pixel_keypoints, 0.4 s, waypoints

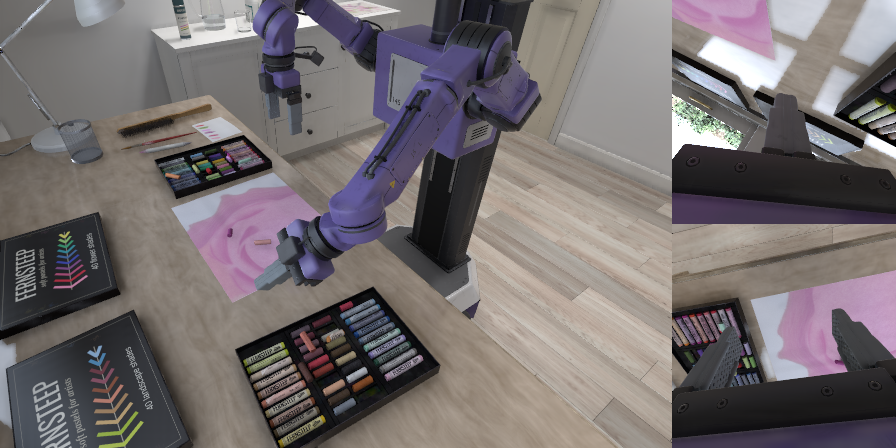R -122 -244 932, 0 77 64, 57 52 -64, 94. L -119 99 669, -73 55 41, 37 82 -43, 0. Camera 581, 0 -77 -64

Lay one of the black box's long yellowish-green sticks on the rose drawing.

R443267500437332500460358500 L492599422437659427432641423
